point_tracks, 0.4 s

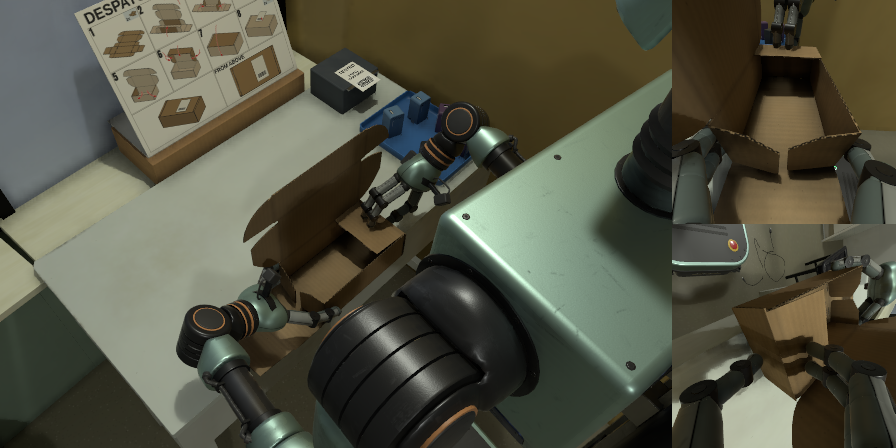R 85 -11 1088, -60 70 40, -64 -11 -76, 46, tips 0 -32 146, 12 32 147, -12 31 147. L -53 116 1025, 61 -21 77, 71 57 -41, 115, tips 0 67 146, 12 -65 147, -12 -64 147. Base. Camera 926, 3 -60 -80
0: (421.3, 170.7, 1.040)
1: (389.5, 219.3, 1.113)
2: (369.4, 215.1, 1.063)
3: (0.000, -0.032, 0.146)
4: (0.012, 0.032, 0.147)
5: (-0.012, 0.031, 0.147)
10: (257.7, 309.9, 0.933)
11: (332.2, 311.8, 0.998)
12: (280.0, 265.3, 1.053)
13: (0.000, 0.067, 0.146)
14: (0.012, -0.065, 0.147)
15: (-0.012, -0.064, 0.147)
base: (0.000, 0.000, 0.000)

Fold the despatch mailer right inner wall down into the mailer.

0: (404.8, 169.9, 1.035)
1: (386.3, 219.4, 1.118)
2: (366.6, 225.0, 1.069)
3: (0.000, -0.032, 0.145)
4: (0.012, 0.031, 0.147)
10: (257.8, 309.8, 0.933)
11: (329.4, 309.0, 1.001)
12: (282.8, 267.6, 1.050)
13: (0.000, 0.060, 0.148)
14: (0.012, -0.063, 0.148)
15: (-0.012, -0.054, 0.149)
